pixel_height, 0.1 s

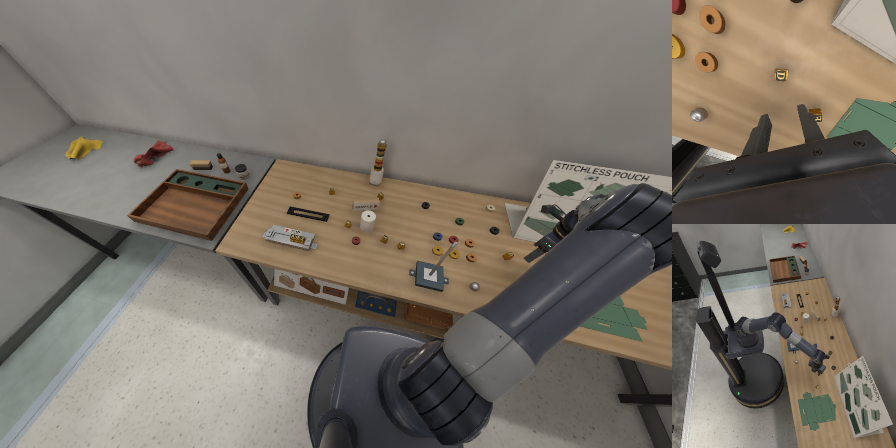R 648 647 356, -1 100 0, 89 1 45, 40. Base. Camera 746, 0 80 60, 100 0 0

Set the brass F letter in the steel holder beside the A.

R550262086500500499500 B500500500
